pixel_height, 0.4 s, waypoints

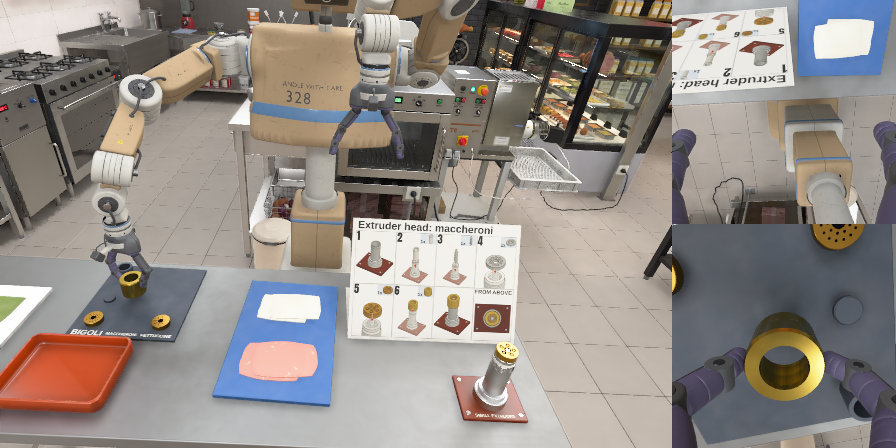R -482 692 798, -1 100 -1, -95 0 30, 50, tips 0 -33 146, 0 33 146. L 87 331 841, 0 100 0, -100 0 3, 126, tips 0 75 146, 0 -74 147. Base. Camera 766, 3 53 85, 100 -6 0

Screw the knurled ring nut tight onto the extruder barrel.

R116248168501495499485t500520494i500470491 L366149436 B500500500
